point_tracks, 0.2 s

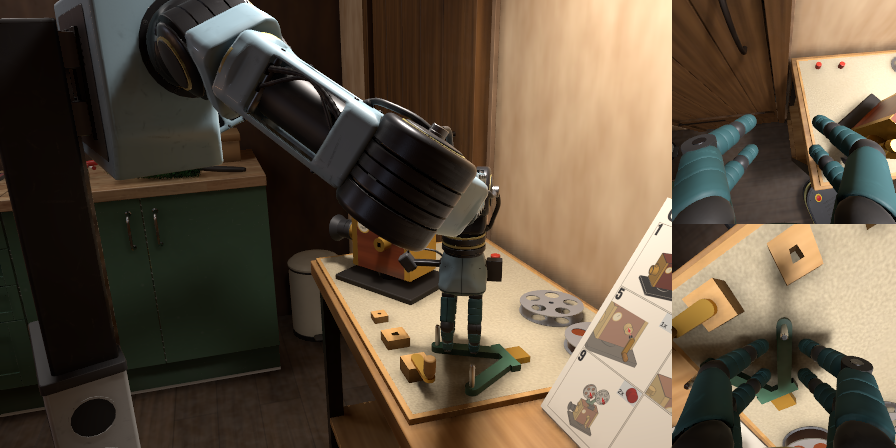R 186 164 819, 5 95 31, 26 -31 92, 30, tips 19 -23 131, 19 23 131, -19 23 131, -19 -23 131. L 24 -148 1262, 68 68 29, 11 29 -95, 57, tips 19 37 131, 19 -37 131, -19 -37 131, -19 37 131. Base. Camera 456, -5 -95 -31
0: (462.3, 258.5, 0.782)
1: (459.8, 342.5, 0.796)
2: (461.4, 325.9, 0.841)
3: (0.019, -0.023, 0.131)
4: (0.019, 0.023, 0.131)
5: (-0.019, 0.023, 0.131)
6: (-0.019, -0.023, 0.131)
10: (309.4, 119.5, 1.227)
11: (348.0, 161.1, 1.225)
12: (343.6, 154.9, 1.299)
13: (0.019, 0.037, 0.131)
14: (0.019, -0.037, 0.131)
15: (-0.019, -0.037, 0.131)
16: (-0.019, 0.037, 0.131)
base: (0.000, 0.000, 0.000)

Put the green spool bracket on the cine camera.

0: (461.8, 267.3, 0.786)
1: (459.5, 350.8, 0.800)
2: (461.1, 333.7, 0.846)
4: (0.019, 0.024, 0.131)
5: (-0.019, 0.023, 0.132)
10: (309.3, 119.5, 1.227)
11: (347.9, 161.1, 1.225)
12: (343.5, 154.9, 1.299)
15: (-0.019, -0.038, 0.131)
